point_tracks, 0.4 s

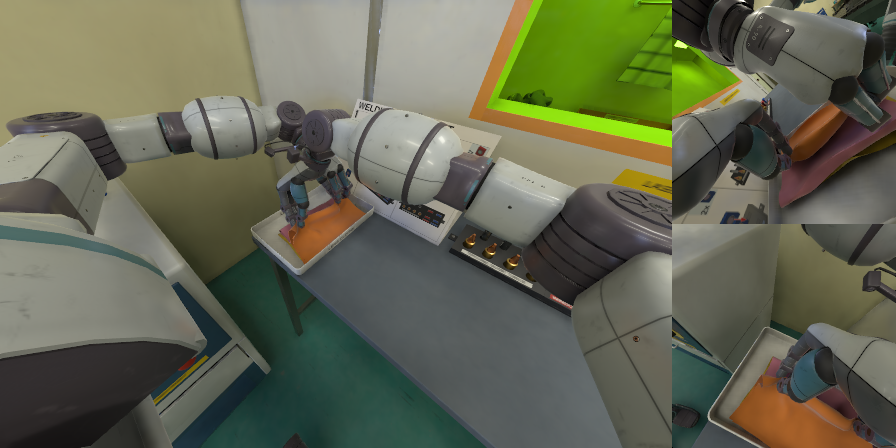R -103 -8 610, 6 92 39, -75 -21 63, 0, tips 21 50 152, 29 69 154, 6 67 153. L 4 -86 687, 33 72 61, -67 -28 69, 0, tips 21 -50 152, 30 -67 154, 6 -66 153. Base. Head 42 45. Camera 488, 0 -71 -71
0: (291.2, 176.0, 0.564)
1: (299.6, 220.8, 0.604)
2: (294.9, 219.3, 0.616)
3: (0.021, 0.050, 0.152)
4: (0.029, 0.069, 0.154)
5: (0.006, 0.067, 0.153)
10: (321.7, 160.2, 0.613)
11: (334.0, 194.4, 0.694)
12: (338.4, 195.6, 0.680)
13: (0.021, -0.050, 0.152)
14: (0.030, -0.067, 0.154)
15: (0.006, -0.066, 0.153)
base: (0.000, 0.000, 0.000)
head: (0.732, 0.786)

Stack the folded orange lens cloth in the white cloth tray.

0: (285.7, 176.9, 0.577)
1: (295.8, 220.5, 0.618)
2: (291.3, 219.1, 0.631)
3: (0.022, 0.056, 0.151)
4: (0.029, 0.063, 0.152)
10: (318.0, 160.3, 0.631)
11: (330.3, 194.5, 0.708)
12: (334.5, 195.6, 0.694)
13: (0.022, -0.055, 0.150)
14: (0.030, -0.063, 0.153)
15: (0.006, -0.065, 0.153)
